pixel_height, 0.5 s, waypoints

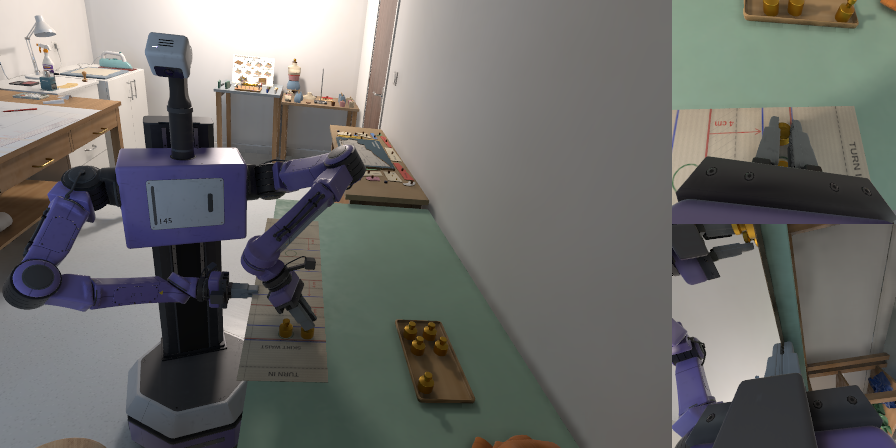R -159 713 942, 100 0 7, 0 100 0, 3. L 4 667 780, 60 79 -9, -14 -1 -99, 17. Base. Camera 715, 5 45 89, 99 -11 0

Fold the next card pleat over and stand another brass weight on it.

R253288012500500500497 L308321046501500500483 B500500500
